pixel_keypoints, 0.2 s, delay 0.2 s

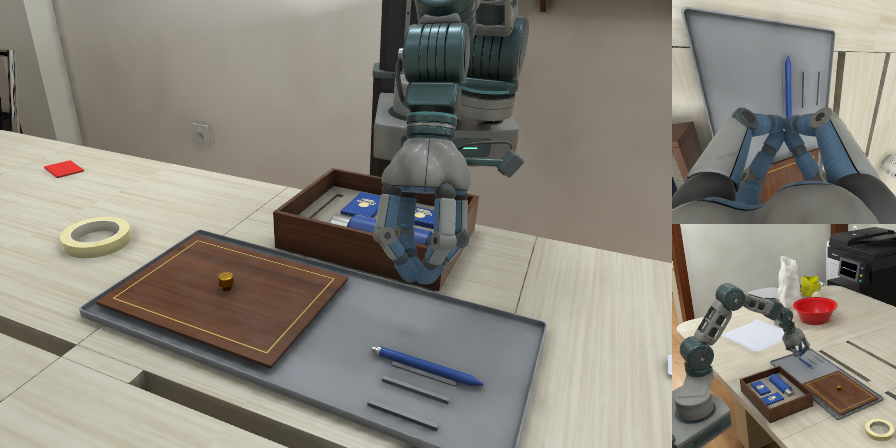R 102 57 669, -7 100 5, -94 -5 -34, 4, tips 0 -12 156, 11 0 155, 0 12 155, -11 0 155. Base. Camera 465, 1 -89 -46

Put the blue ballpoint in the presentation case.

R598472401599615458577620456t500497502i504500503m500503503r496500502 B500500500
